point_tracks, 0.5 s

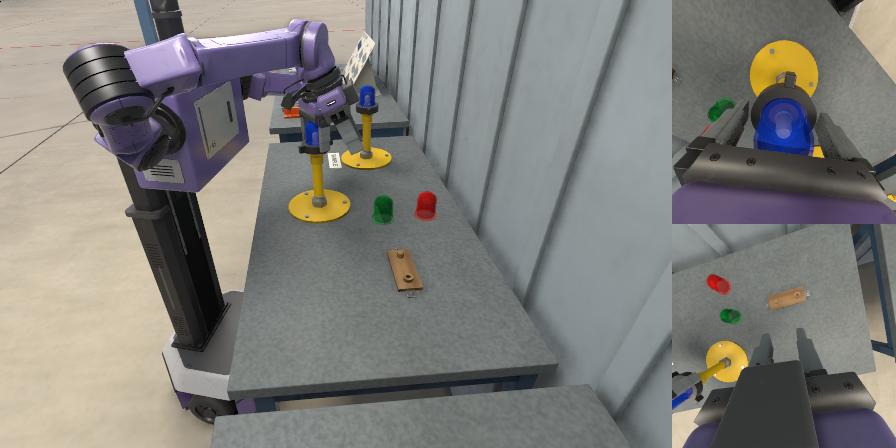R 39 -169 813, 44 75 50, -1 56 -83, 36. L -59 -241 1142, 3 83 56, -52 -46 72, 94. Base. Camera 1418, -3 -83 -56
0: (328.0, 88.7, 0.753)
1: (353.5, 136.7, 0.836)
2: (354.3, 147.0, 0.789)
10: (312.2, 99.4, 1.075)
11: (305.6, 134.8, 1.183)
12: (324.6, 147.0, 1.101)
base: (0.000, 0.000, 0.000)

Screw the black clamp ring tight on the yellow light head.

0: (328.1, 88.7, 0.753)
1: (353.6, 136.7, 0.836)
2: (354.4, 147.1, 0.789)
10: (311.9, 93.4, 1.066)
11: (300.2, 131.2, 1.164)
12: (329.5, 139.7, 1.102)
